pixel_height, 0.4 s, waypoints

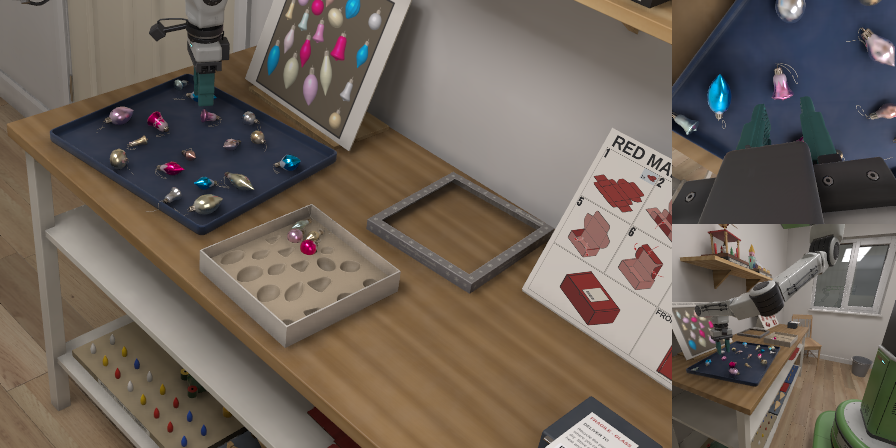R -172 1020 1810, 0 100 -1, 29 -1 -96, 33. Base. Camera 1087, 5 59 81, 100 -9 0

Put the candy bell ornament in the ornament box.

R202107037500501500500 B500500500
